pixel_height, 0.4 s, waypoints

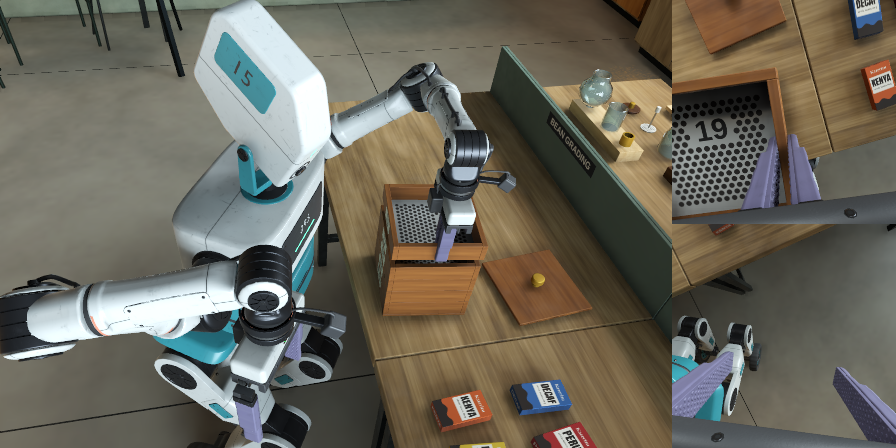R -63 748 401, 0 100 0, -34 0 -94, 128. L 241 811 745, 0 100 0, 4 0 -100, 11. Base. Camera 1029, 3 70 71, 100 -4 0

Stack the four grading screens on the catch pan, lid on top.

R273389281 L438253205500499500489 B500500500
